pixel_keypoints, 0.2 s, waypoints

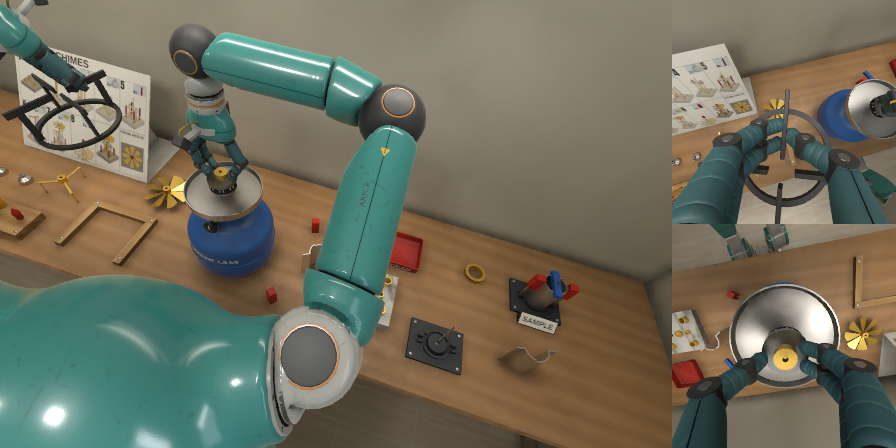R -230 -108 672, -12 60 79, -91 -38 16, 34, tips 0 -26 145, 12 25 147, -12 25 147. L -467 -256 605, 16 25 96, 82 51 -27, 0, tips 0 8 145, 12 -7 146, -12 -7 146. Camera 1502, 11 -61 -79

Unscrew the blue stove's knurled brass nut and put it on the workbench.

R374342499392432488377405512t500500500i500500500m500500500 L168206498244290498237283498t500468479i500528484m500534475
